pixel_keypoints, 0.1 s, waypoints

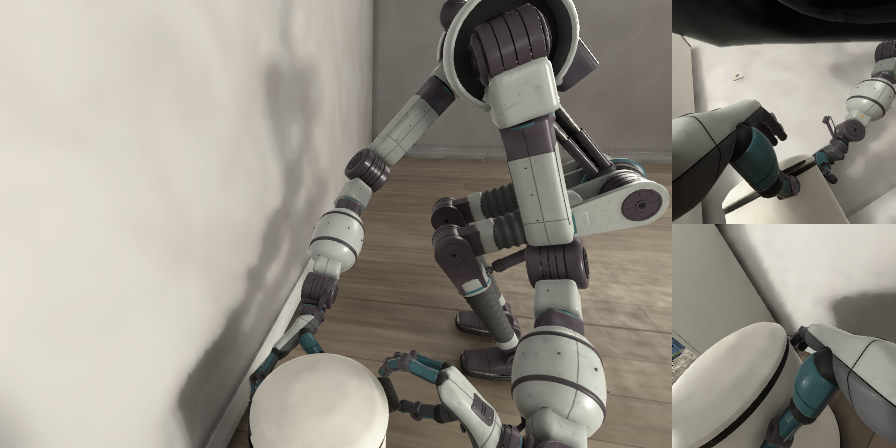R -66 353 751, 35 78 -52, -92 19 -34, 119, tips 21 -37 138, 30 150 139, 6 152 140. L 117 296 651, -79 16 60, 35 91 22, 70, tips 22 -13 153, 30 -103 155, 6 -103 154. Camera 923, -3 -91 -42

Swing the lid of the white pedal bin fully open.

R452668501498732501436766502t500503502i500495504m500495504 L620748511564768510548705509t500500500i500500500m500500500
